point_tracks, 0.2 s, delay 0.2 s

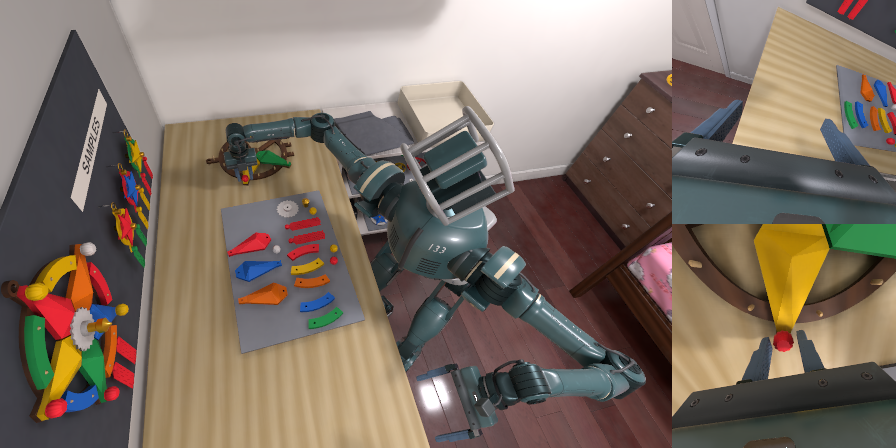R -354 -183 1403, -5 59 81, 96 -19 19, 36. L 211 401 792, -79 44 43, -22 -86 46, 110. Base. Camera 1077, 5 -59 -81
0: (238.8, 152.9, 1.307)
1: (236.8, 177.1, 1.398)
2: (251.2, 174.7, 1.409)
10: (484.0, 392.7, 0.741)
11: (421.1, 374.5, 0.822)
12: (441.7, 439.2, 0.762)
base: (0.000, 0.000, 0.000)

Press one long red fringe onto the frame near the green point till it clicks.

0: (239.8, 148.8, 1.265)
1: (237.8, 174.5, 1.355)
2: (252.4, 171.0, 1.369)
10: (484.0, 392.7, 0.741)
11: (421.1, 374.5, 0.822)
12: (441.8, 439.3, 0.762)
